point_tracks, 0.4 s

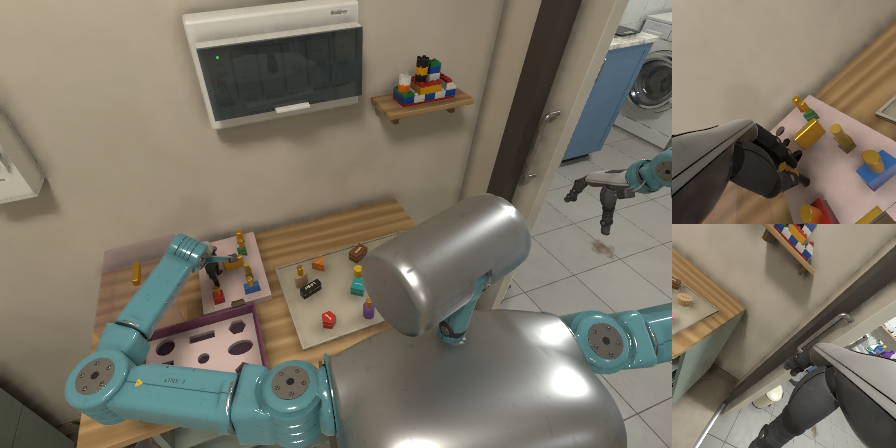R 574 -26 862, 3 75 66, -19 -65 74, 96, tips 15 -12 123, 21 106 124, 4 106 125. L -326 132 1003, 4 73 69, 34 64 -69, 4, tips 15 -37 124, 24 -55 125, 6 -57 125. Base. Camera 826, -3 -75 -66
0: (610.1, 167.4, 0.782)
1: (604.5, 228.5, 0.819)
2: (569.8, 196.6, 0.904)
3: (0.015, -0.012, 0.123)
4: (0.021, 0.106, 0.124)
5: (0.004, 0.106, 0.125)
10: (199.5, 241.3, 0.920)
11: (212.8, 275.9, 0.995)
12: (211.8, 269.3, 1.011)
13: (0.015, -0.037, 0.124)
14: (0.024, -0.055, 0.125)
15: (0.006, -0.057, 0.125)
base: (0.000, 0.000, 0.000)

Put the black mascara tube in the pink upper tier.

0: (610.0, 167.5, 0.782)
1: (604.5, 228.6, 0.819)
2: (569.8, 196.7, 0.904)
10: (199.4, 241.2, 0.920)
11: (212.9, 276.5, 0.993)
12: (211.7, 268.6, 1.013)
13: (0.015, -0.035, 0.124)
14: (0.024, -0.059, 0.126)
15: (0.006, -0.060, 0.125)
